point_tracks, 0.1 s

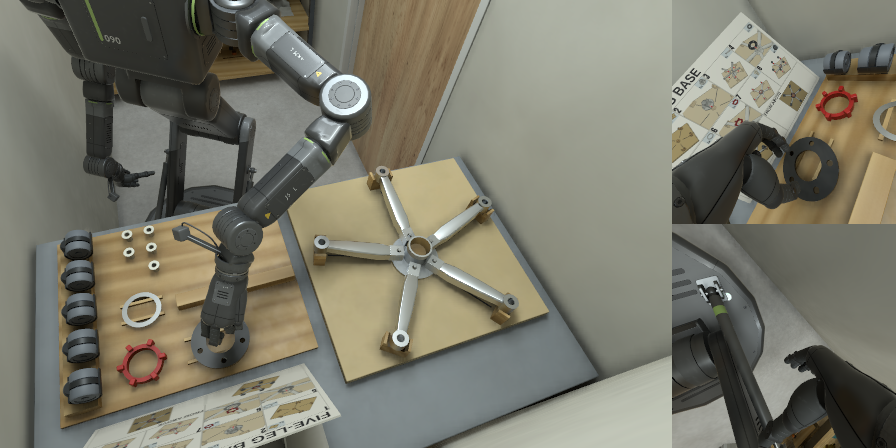R -704 -167 1555, 59 -13 80, -76 26 60, 96, tips 15 -12 123, 21 106 124, 4 106 125, -12 107 122, -28 104 102. L -231 193 859, -11 51 86, 22 -83 52, 44, tips 15 -18 124, 23 -77 126, 6 -76 125, -10 -40 66, -22 -39 60. Base. Camera 1776, 11 -54 -84
0: (109.3, 178.8, 1.459)
1: (150.3, 172.1, 1.520)
2: (134.8, 182.5, 1.590)
3: (0.015, -0.012, 0.123)
4: (0.021, 0.106, 0.124)
5: (0.004, 0.106, 0.125)
6: (-0.012, 0.107, 0.122)
7: (-0.028, 0.104, 0.102)
10: (212.5, 297.5, 0.756)
11: (226.3, 304.1, 0.876)
12: (215.0, 333.9, 0.842)
13: (0.015, -0.018, 0.124)
14: (0.023, -0.077, 0.126)
15: (0.006, -0.076, 0.125)
16: (-0.010, -0.040, 0.066)
17: (-0.022, -0.039, 0.060)
base: (0.000, 0.000, 0.000)

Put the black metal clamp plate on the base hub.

0: (109.2, 178.9, 1.459)
1: (150.3, 172.2, 1.520)
2: (134.8, 182.6, 1.590)
6: (-0.013, 0.107, 0.122)
10: (216.6, 297.6, 0.758)
11: (234.5, 305.6, 0.876)
12: (216.0, 332.5, 0.845)
17: (-0.021, -0.039, 0.060)
